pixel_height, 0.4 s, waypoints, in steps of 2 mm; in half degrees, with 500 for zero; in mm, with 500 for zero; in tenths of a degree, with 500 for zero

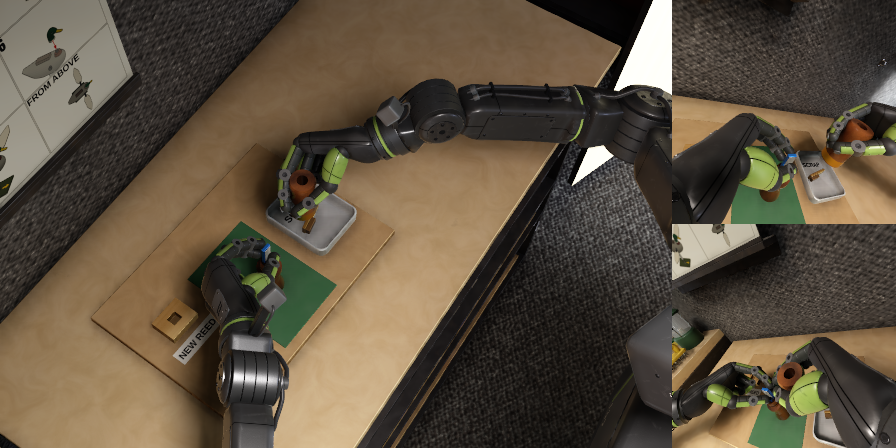R -29 1087 659, -46 56 -69, -81 5 58, 0, tips 15 38 123, 24 52 124, 6 52 124, -10 45 57, -22 42 51. L -67 1139 612, 46 50 74, 84 3 -54, 9, tips 16 -36 125, 24 -60 125, 6 -60 125, -11 -42 56, -22 -42 51. Base. Camera 2006, 2 86 50, 100 -3 0

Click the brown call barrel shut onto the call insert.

R267226469495500500501t498509497i500498499m500497499r500499500l500500501 L254274439499501499514t499508500i500494500m500494500r501501507l501502504 B500500500
